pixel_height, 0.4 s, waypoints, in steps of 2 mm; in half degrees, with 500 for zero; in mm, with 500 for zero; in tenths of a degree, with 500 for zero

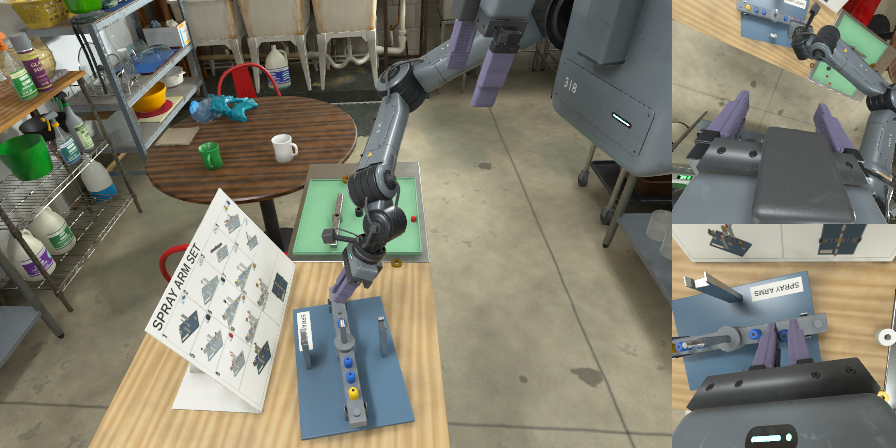R -52 730 658, -50 87 -6, -12 1 99, 16. L 163 233 586, -17 98 11, -13 -13 98, 94. Base. Camera 1687, -5 63 78, 100 8 0

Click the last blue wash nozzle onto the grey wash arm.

R336303471500499500484 L469077727500500500500 B500500500
